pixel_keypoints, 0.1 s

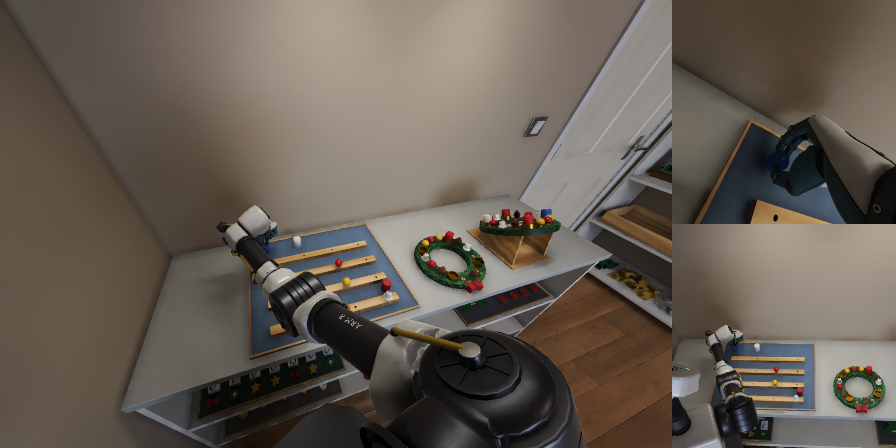R -271 79 849, -2 78 63, -19 -62 76, 23, tips 15 26 124, 24 64 125, 6 63 125, -9 40 61, -21 40 56. Base. Camera 1473, 2 -78 -63

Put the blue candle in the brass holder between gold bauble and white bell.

R422480471428524480428516467t501512498i499495499m500494498r500500498l500500498 B500500500
